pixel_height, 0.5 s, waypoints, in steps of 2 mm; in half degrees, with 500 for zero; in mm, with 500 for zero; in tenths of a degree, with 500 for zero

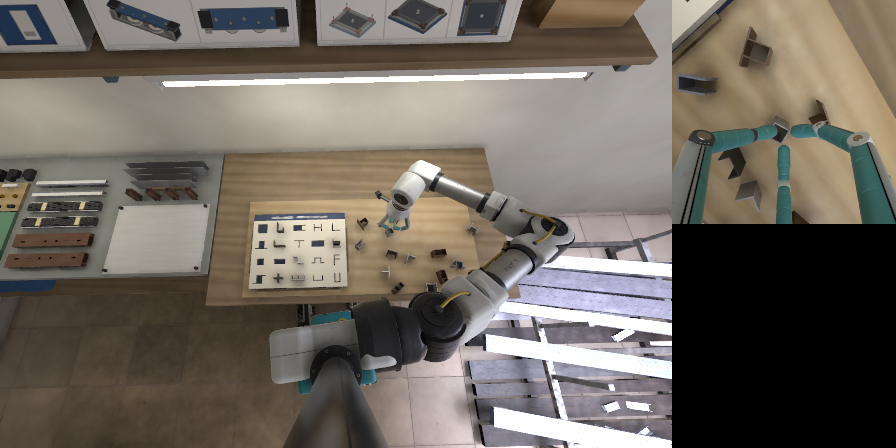R 208 1051 400, 1 100 0, 91 -1 42, 19, tips 0 -16 199, 13 8 200, -14 8 200. Base. Camera 1975, 0 93 36, 100 0 0

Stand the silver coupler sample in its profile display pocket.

R437223462500568501501t500500500i500500500m500500500 B500500500
